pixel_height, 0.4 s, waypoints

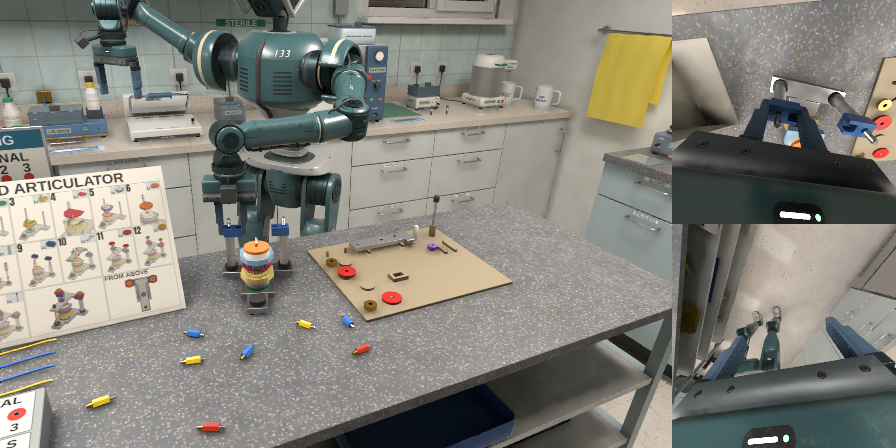R -577 259 1350, 0 100 0, -92 0 40, 110. L -215 480 977, 1 100 -1, 99 0 13, 38. Base. Camera 600, 1 43 90, 100 -3 0

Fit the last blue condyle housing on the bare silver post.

R120091341 L232228120500500500511 B500500500
